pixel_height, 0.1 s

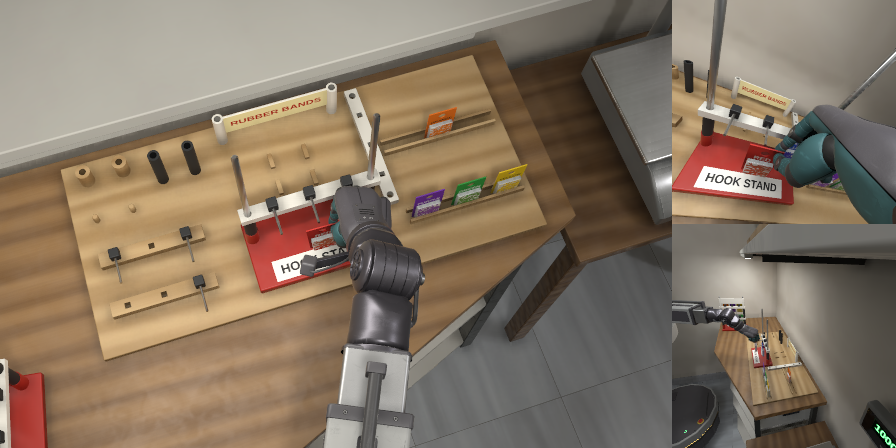R 11 1169 454, -21 97 8, 0 -9 100, 0, tips 17 46 120, 21 59 122, 6 38 87, -9 31 78, -18 32 70. Camera 1324, 1 93 37, 100 -1 0

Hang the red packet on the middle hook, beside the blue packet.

R336226155500500500500t500508497i500498499m500498499r500500499l500500500
